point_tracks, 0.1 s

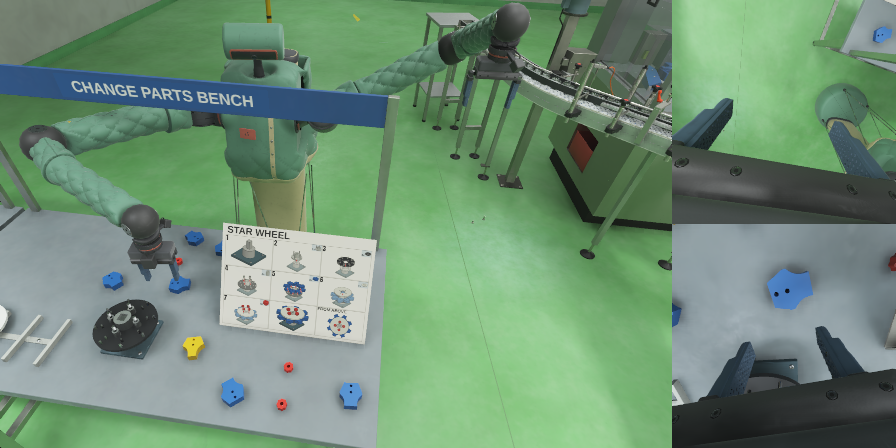R -505 151 1128, -3 76 65, 100 0 5, 70. L 430 -347 1108, -3 75 66, -100 -6 2, 110. Base. Camera 970, 3 -75 -66
0: (149.5, 245.3, 1.049)
1: (145.3, 275.1, 1.126)
2: (177.0, 274.9, 1.130)
10: (498.5, 58.0, 1.029)
11: (462.7, 100.2, 1.110)
12: (508.5, 102.6, 1.107)
base: (0.000, 0.000, 0.000)

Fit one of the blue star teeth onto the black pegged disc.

0: (161.6, 242.5, 1.094)
1: (156.6, 271.6, 1.170)
2: (187.3, 270.4, 1.177)
10: (498.3, 57.9, 1.029)
11: (462.5, 100.1, 1.110)
12: (508.3, 102.4, 1.107)
